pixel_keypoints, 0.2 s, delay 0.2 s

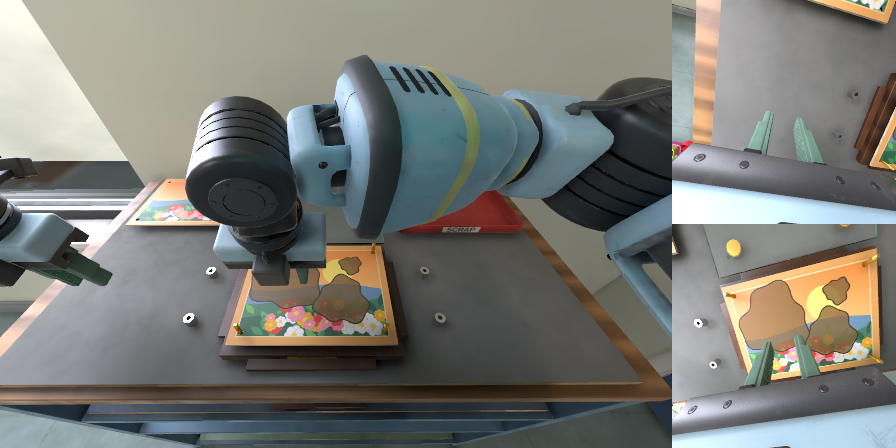R -68 73 348, -1 56 83, 100 0 2, 30. L -359 76 347, 2 57 82, 100 0 -2, 30. Base. Head 0 44. Camera 396, 0 -72 -69

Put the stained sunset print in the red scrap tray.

R436507500436574500471574500 L153508499268577499235577499 B499442501 E499500
